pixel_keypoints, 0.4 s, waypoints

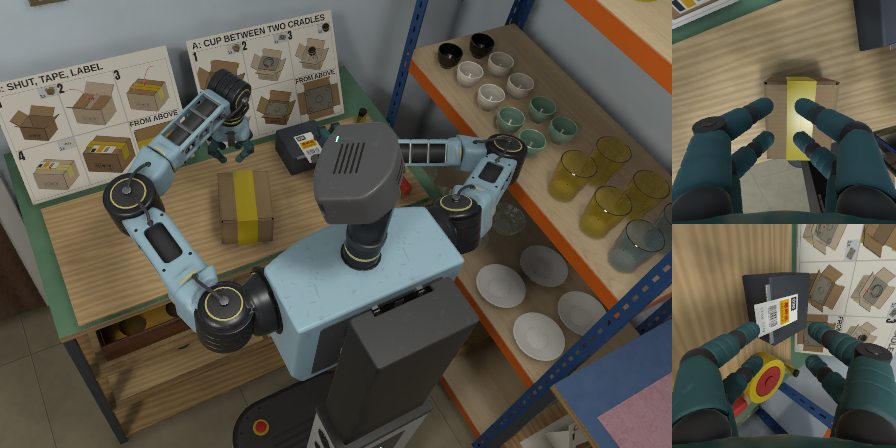R -23 -192 1517, -42 -17 89, -22 -94 -28, 42, tips 19 -29 131, 19 29 131, -19 30 131, -19 -29 131. L -245 -169 1411, -14 45 88, 98 -6 19, 18, tips 18 17 131, 19 -17 131, -19 -17 131, -19 17 131. Base. Camera 1278, 12 -58 -80

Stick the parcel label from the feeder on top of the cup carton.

R506400533487409529484383532t500507500i500492500m500492500r500508500 L394344500401390500387391501t500499500i500500500m500500500r500500500 B500500500
